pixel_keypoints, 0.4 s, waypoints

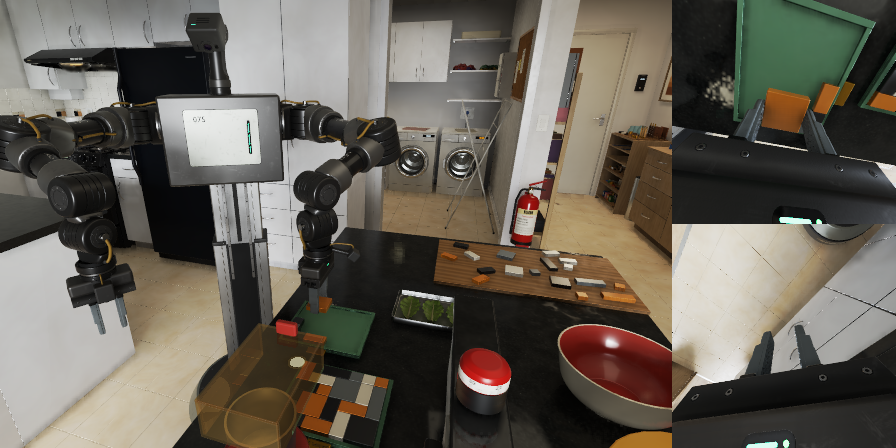R -476 213 792, 0 93 36, 79 -22 57, 30. L -42 192 919, 0 93 36, -29 35 -89, 51. Base. Camera 1496, 0 -93 -36

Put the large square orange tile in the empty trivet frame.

R264572500264654500290641500 L475562496471638500481617493 B500500500
